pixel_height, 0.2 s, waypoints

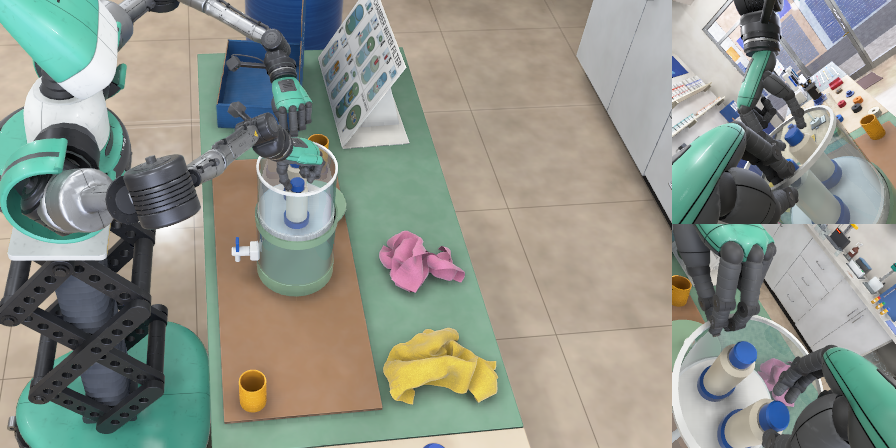R -13 1207 1266, 2 100 1, 79 -2 61, 34, tips 15 22 124, 24 71 126, 6 72 126, -10 40 61, -22 39 55. L -39 1209 1385, 13 88 -46, -24 47 85, 0, tips 15 -41 123, 24 -52 126, 7 -53 125, -10 -43 56, -22 -42 51. Base. Camera 1536, 4 72 69, 100 -5 0

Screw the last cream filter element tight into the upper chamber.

R298179329500458500500t500500500i500500500m499501500r500500502l501499503 L287141327499500500500t504465480i494521489m498521486r500500500l501501501 B500500500
